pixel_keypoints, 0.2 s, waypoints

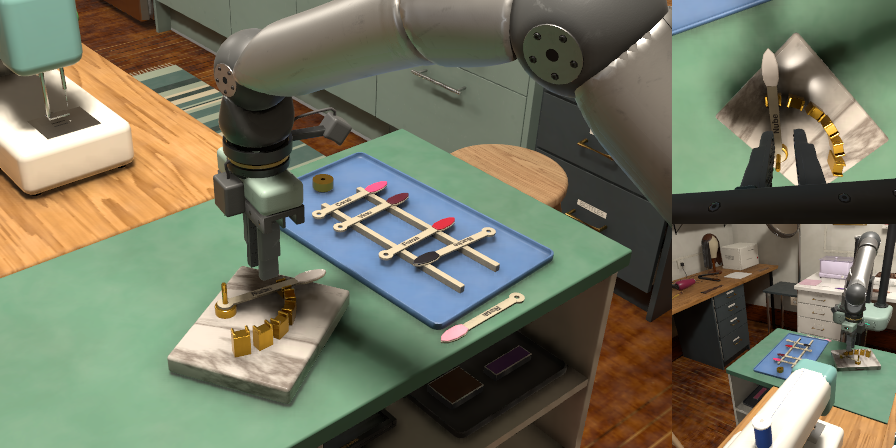R -80 40 984, -1 84 54, 50 47 -73, 18. Camera 1451, 1 -84 -54

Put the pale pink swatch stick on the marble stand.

R472392499465525499482550500
